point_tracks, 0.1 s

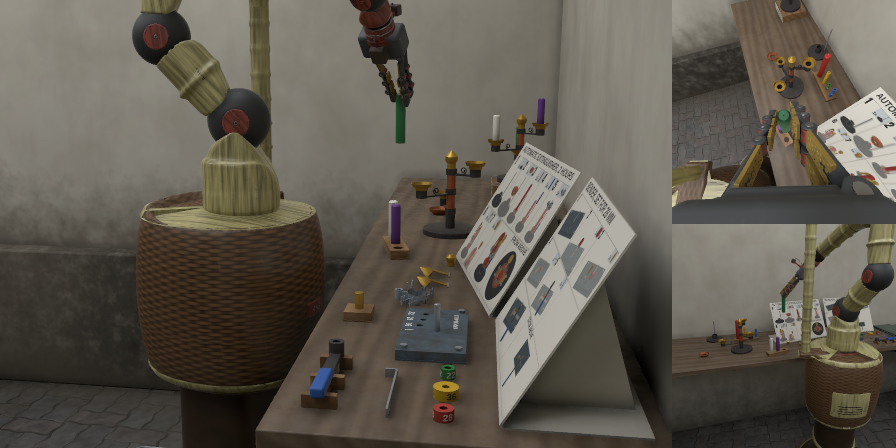R 141 -288 1853, 28 61 74, 90 9 -42, 20. Camera 499, -1 -98 -22
0: (386.0, 50.8, 1.765)
1: (390.3, 92.1, 1.862)
2: (407.4, 92.7, 1.845)

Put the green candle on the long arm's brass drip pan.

0: (390.8, 26.1, 1.775)
1: (398.7, 68.2, 1.868)
2: (407.2, 68.3, 1.860)
